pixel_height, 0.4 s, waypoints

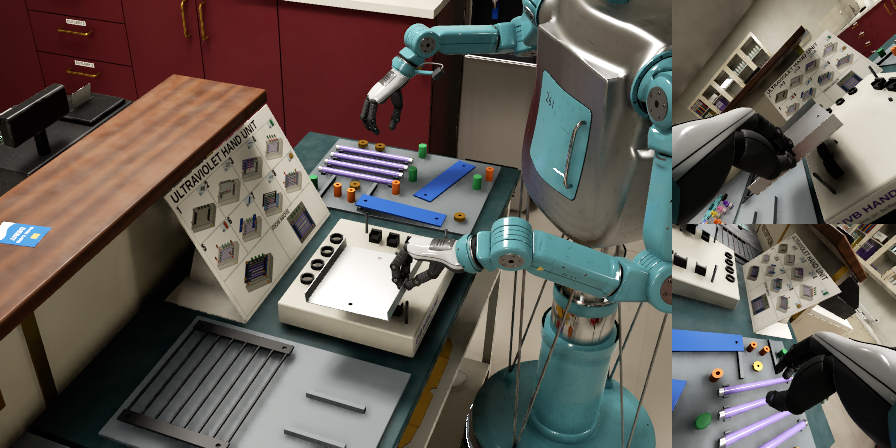R 97 917 1775, 0 100 0, -92 0 -39, 29, tips 15 24 124, 24 69 125, 6 69 125. L 110 909 1156, -39 91 14, 85 41 -32, 0, tips 15 -41 123, 25 -52 126, 6 -53 126. Base. Camera 1070, -1 56 83, 100 2 0

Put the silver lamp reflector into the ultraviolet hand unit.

R383126154500500500501t500499500i500500500m500500500 L421250156503499505501t505466482i494518491m498520488 B500500500
